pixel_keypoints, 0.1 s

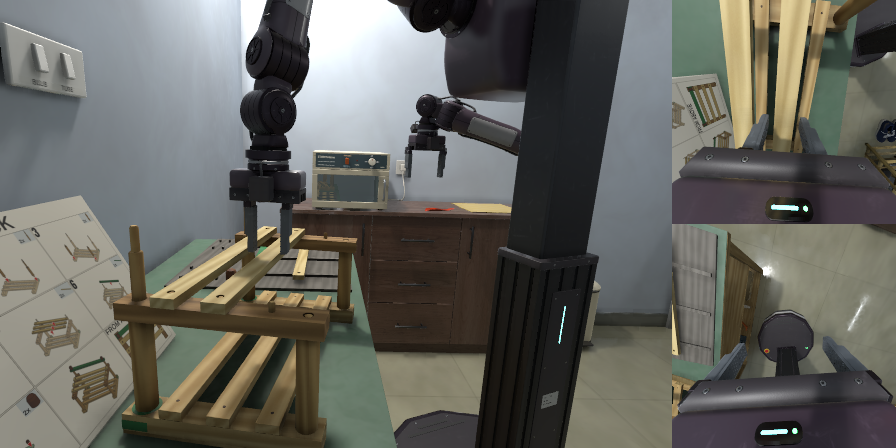R 284 -162 1231, -3 98 20, 93 -5 37, 110. L -109 34 621, -3 98 20, 99 6 -14, 43. Base. Camera 367, 3 -98 -21

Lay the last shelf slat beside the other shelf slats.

R590367500 L434398508453511508416507508
